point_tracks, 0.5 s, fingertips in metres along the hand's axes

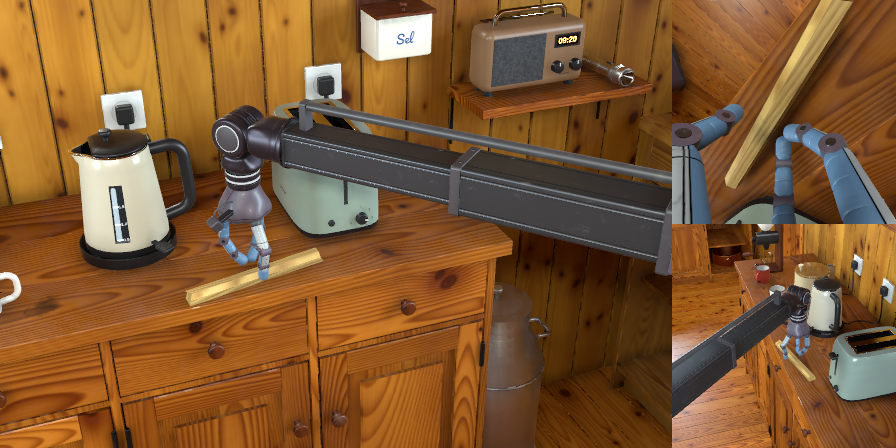R -157 59 1589, 1 86 51, -53 -43 73, 33, tips 0 -56 147, 7 4 147, -8 4 147. Camera 857, -2 -87 -48
0: (243.3, 197.2, 1.528)
1: (254.1, 262.9, 1.570)
2: (240.5, 249.3, 1.608)
3 thumb: (0.000, -0.056, 0.147)
4 index: (0.007, 0.004, 0.147)
5 middle: (-0.008, 0.004, 0.147)

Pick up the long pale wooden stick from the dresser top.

0: (243.5, 200.0, 1.530)
1: (254.1, 265.5, 1.572)
2: (240.6, 251.9, 1.611)
4 index: (0.007, 0.004, 0.146)
5 middle: (-0.008, 0.005, 0.147)
